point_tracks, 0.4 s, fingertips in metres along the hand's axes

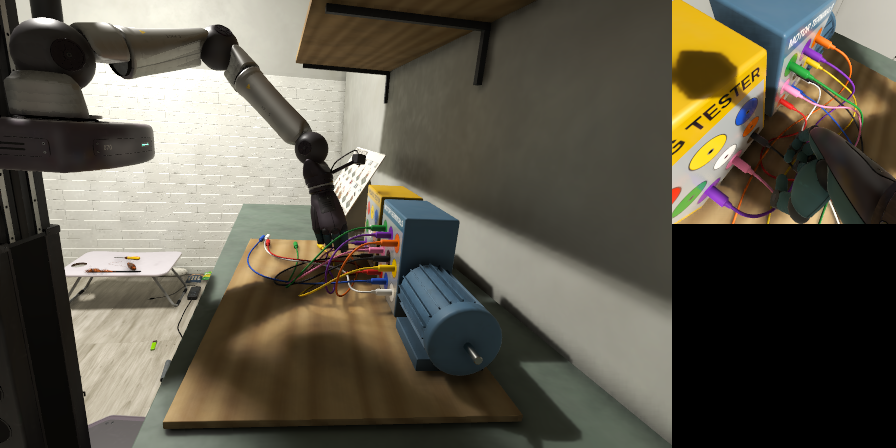R 13 51 847, 15 76 63, 20 60 -77, 9, tips 17 30 106, 18 64 108, 7 44 74, -10 41 65, -22 39 59. Base. Camera 1154, 6 -96 -26
0: (332.7, 204.6, 0.772)
1: (339.1, 240.5, 0.859)
2: (341.7, 248.4, 0.836)
3 thumb: (0.017, 0.030, 0.106)
4 index: (0.018, 0.064, 0.108)
5 middle: (0.007, 0.044, 0.074)
6 ring: (-0.010, 0.041, 0.065)
7 little: (-0.022, 0.039, 0.059)
base: (0.000, 0.000, 0.000)

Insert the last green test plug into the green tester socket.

0: (322.6, 197.5, 0.795)
1: (321.9, 234.9, 0.878)
2: (328.6, 241.1, 0.859)
3 thumb: (0.017, 0.030, 0.107)
4 index: (0.017, 0.065, 0.108)
5 middle: (0.007, 0.044, 0.075)
6 ring: (-0.010, 0.041, 0.066)
7 little: (-0.021, 0.039, 0.059)
